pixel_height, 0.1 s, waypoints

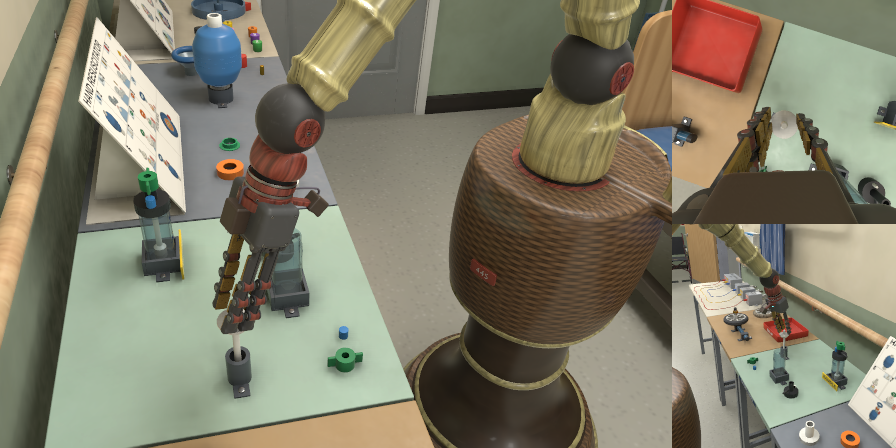R -121 607 598, -29 94 -19, -56 0 83, 40. Camera 759, 2 61 79, 100 -4 0

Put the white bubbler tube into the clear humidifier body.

R231306152500501500460
